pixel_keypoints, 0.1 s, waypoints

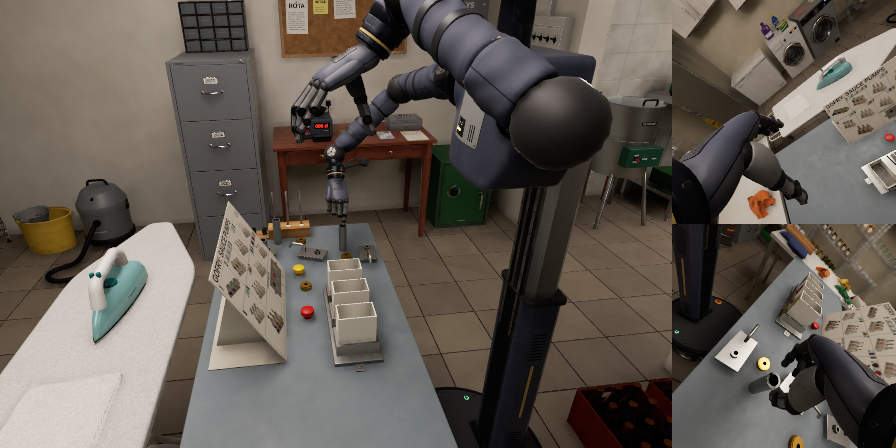R 23 -20 1518, 2 89 46, 8 46 -89, 26, tips 15 18 124, 15 75 126, 6 43 74, -10 40 66, -21 39 60. L 0 -154 723, 2 89 46, 99 -7 9, 96, tips 15 12 123, 21 -106 124, 4 -106 125, -13 -107 122, -28 -104 102. Base. Camera 807, -2 -89 -46

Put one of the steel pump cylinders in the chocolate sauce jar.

R505450505t500500500i500500500m500500500r500500500l501500500 L497244500 B500500500
